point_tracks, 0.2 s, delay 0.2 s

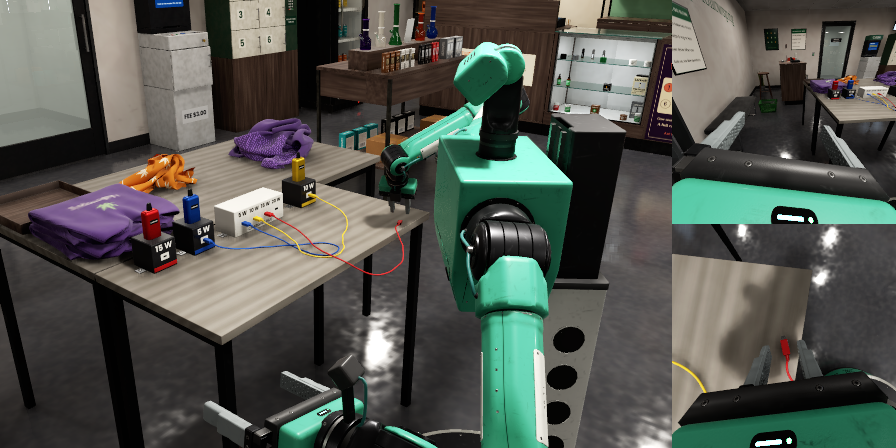R 204 -49 1953, 14 67 73, 95 12 -30, 38. L -96 203 722, -77 -19 61, 64 -9 77, 110. Base. Camera 772, 1 -92 -39
0: (396.6, 180.6, 1.865)
1: (390.3, 206.7, 1.962)
2: (408.1, 208.8, 1.945)
10: (330.8, 437.3, 0.649)
11: (291.3, 380.1, 0.772)
12: (209.2, 414.3, 0.672)
base: (0.000, 0.000, 0.000)

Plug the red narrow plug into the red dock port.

0: (396.7, 192.0, 1.881)
1: (389.8, 217.4, 1.977)
2: (407.6, 219.2, 1.962)
10: (330.7, 437.0, 0.649)
11: (291.2, 379.8, 0.772)
12: (209.2, 413.9, 0.673)
